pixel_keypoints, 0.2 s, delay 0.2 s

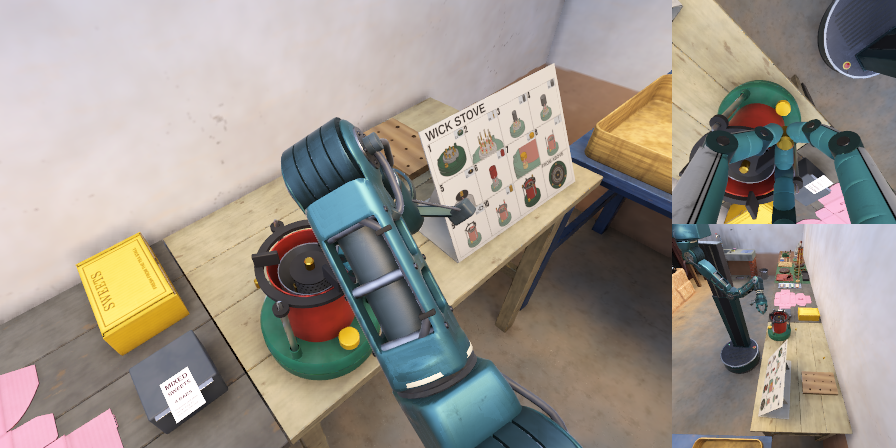R 57 65 525, 9 67 74, -58 64 -51, 7, tips 0 -10 152, 10 6 152, -12 7 152. Base. Camera 707, -9 -69 -72

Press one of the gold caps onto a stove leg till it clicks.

R535414653544491642518531603t498530480i452482450m548475437 B500500500
